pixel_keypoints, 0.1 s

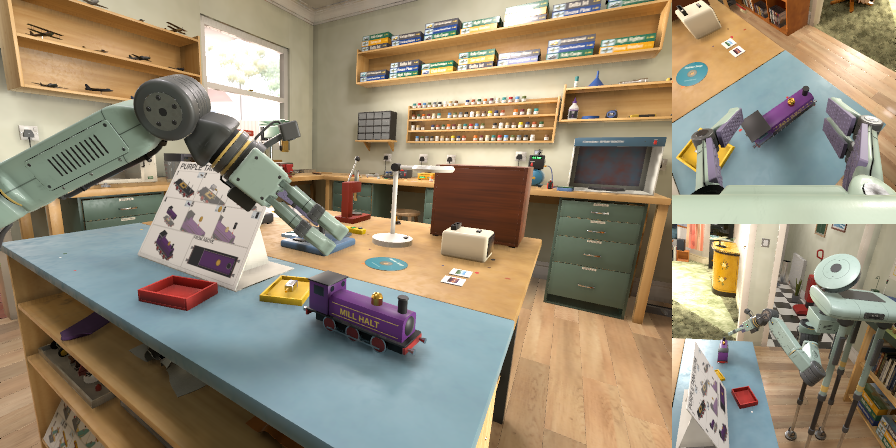R -18 6 489, 72 60 35, 25 26 -93, 100. Base. Camera 294, 2 -98 -20

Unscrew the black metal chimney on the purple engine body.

R436443531494493524509539535
